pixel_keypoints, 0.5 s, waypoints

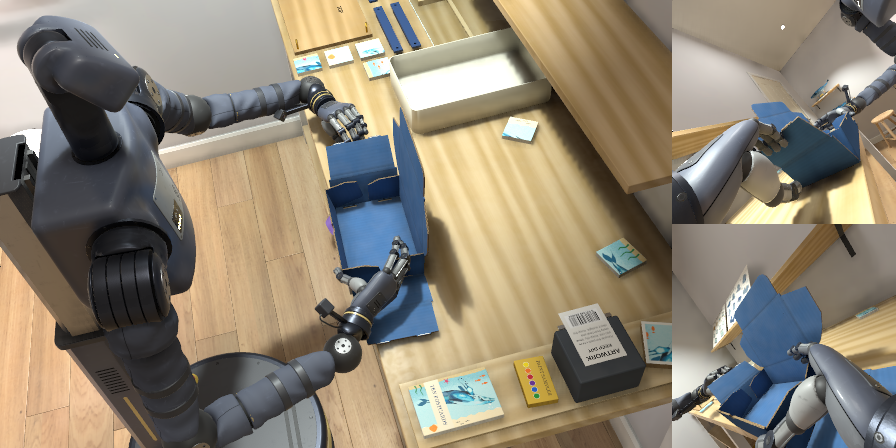R 65 65 1497, -16 -61 77, 88 -45 -17, 96, tips 17 -22 117, 21 116 119, 4 116 120, -13 117 116, -28 111 97. L 31 -173 1700, 48 87 -11, -12 19 97, 55, tips 15 -12 124, 21 -82 125, 4 -82 125, -13 -83 121, -27 -84 109. Base. Camera 2030, -13 -65 -75

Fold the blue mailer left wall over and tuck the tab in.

R543608501506566500556527501t500500500i500500500m500500500r499498502l499502498 L506324455524401469527397462t500500500i500500500m500500500r500500501l500500501 B500500500
